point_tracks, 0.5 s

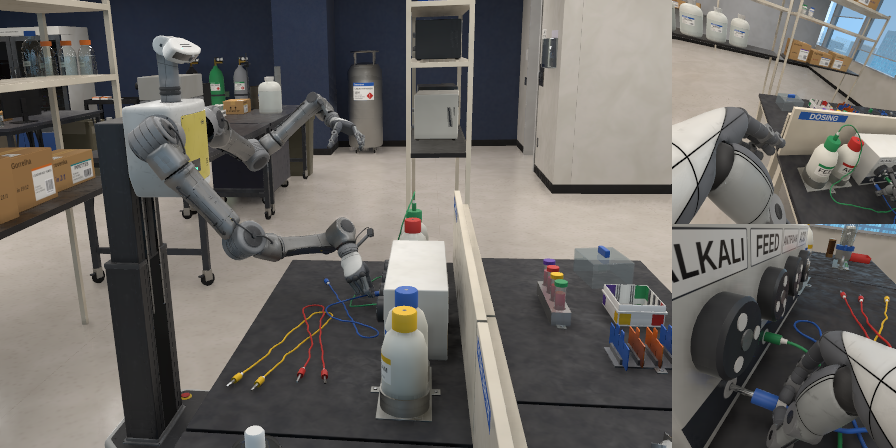R 114 223 1980, 48 86 17, -14 27 -95, 0, tips 18 40 122, 19 60 123, 7 49 68, -11 46 60. L 34 -312 2499, -8 82 -56, -99 -1 14, 104, tips 9 10 133, 25 -112 135, 7 -113 135, -11 -113 131. Base. Camera 772, -3 -96 -27
0: (353.2, 261.9, 1.960)
1: (372.0, 293.6, 1.990)
2: (371.5, 296.0, 1.971)
3: (0.018, 0.040, 0.122)
4: (0.019, 0.060, 0.123)
5: (0.007, 0.049, 0.068)
6: (-0.011, 0.046, 0.060)
10: (346.0, 120.7, 2.567)
11: (328.1, 143.3, 2.508)
12: (359.5, 143.0, 2.491)
13: (0.009, 0.010, 0.133)
14: (0.025, -0.112, 0.135)
15: (0.007, -0.113, 0.135)
16: (-0.011, -0.113, 0.131)
base: (0.000, 0.000, 0.000)

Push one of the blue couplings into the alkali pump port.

0: (355.2, 261.4, 1.959)
1: (373.8, 293.2, 1.989)
2: (373.3, 295.6, 1.970)
3: (0.018, 0.046, 0.120)
4: (0.020, 0.054, 0.121)
5: (0.007, 0.048, 0.068)
10: (346.1, 120.7, 2.567)
11: (328.1, 143.3, 2.508)
12: (359.5, 143.0, 2.491)
